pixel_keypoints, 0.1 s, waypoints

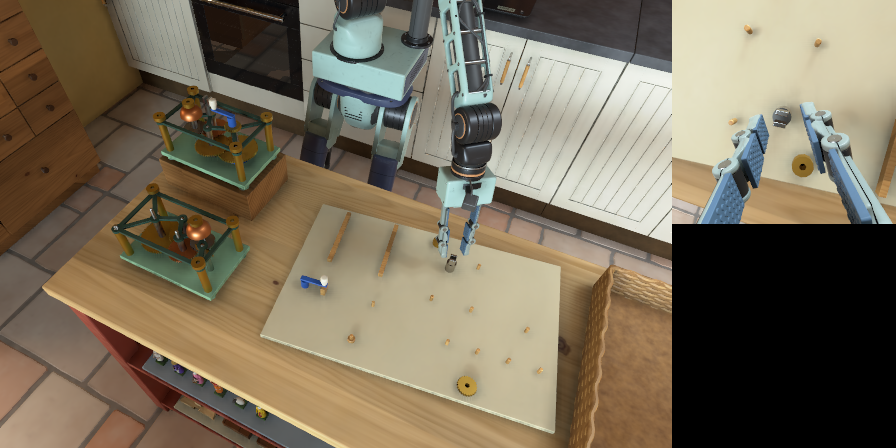R 253 46 983, 2 80 60, -99 9 -9, 36. Base. Camera 1703, 1 -63 -77

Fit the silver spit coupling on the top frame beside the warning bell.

R626465506631533505606536505 B500500500
